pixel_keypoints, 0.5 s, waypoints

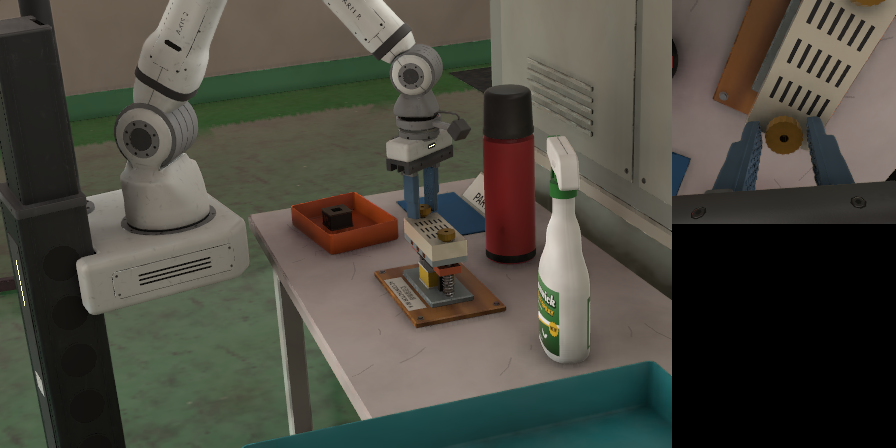R 139 -27 1798, 7 93 35, -68 30 -66, 34. Camera 1553, -8 -93 -36

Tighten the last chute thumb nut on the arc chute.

R582366500592468497577478502
